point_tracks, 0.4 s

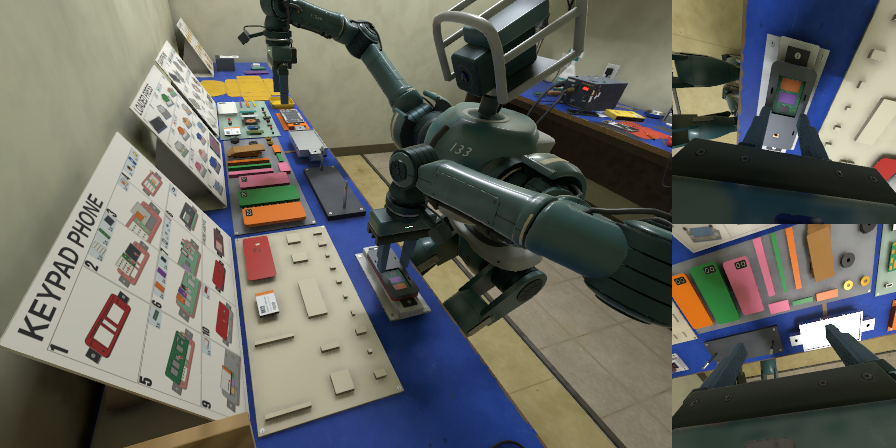R -154 -364 905, -5 80 59, -30 -58 76, 110. L 112 76 636, -5 80 60, -95 14 -27, 38. Base. Camera 480, 5 -80 -59
0: (277.3, 43.4, 0.834)
1: (283.7, 99.0, 0.856)
2: (275.9, 86.2, 0.954)
10: (402.9, 211.4, 0.564)
11: (378.6, 264.5, 0.628)
12: (405.6, 259.3, 0.644)
base: (0.000, 0.000, 0.000)

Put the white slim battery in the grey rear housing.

0: (277.5, 43.2, 0.834)
1: (283.8, 98.7, 0.855)
2: (276.0, 86.0, 0.954)
10: (403.4, 210.1, 0.564)
11: (378.9, 263.5, 0.627)
12: (405.9, 258.3, 0.643)
